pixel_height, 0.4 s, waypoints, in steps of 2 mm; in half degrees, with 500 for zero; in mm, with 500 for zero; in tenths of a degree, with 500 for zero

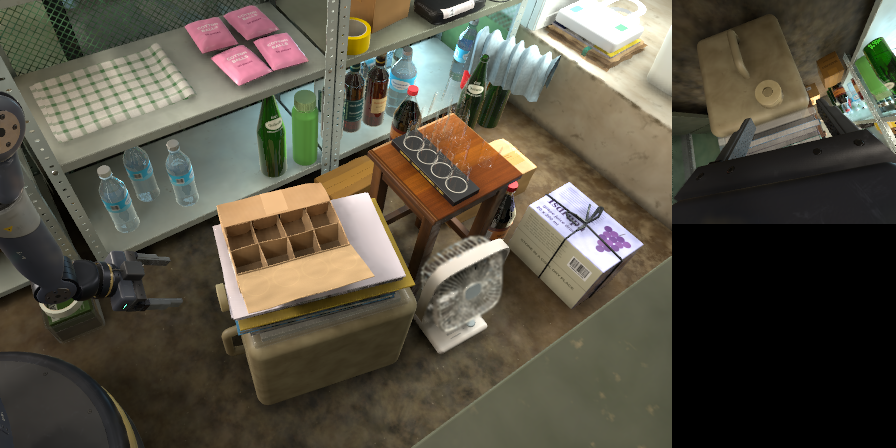R -299 944 551, 69 62 37, -40 -9 91, 90. Base. Camera 1298, 4 80 60, 100 -5 0

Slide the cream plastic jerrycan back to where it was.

R191297148498508478500 B500500500
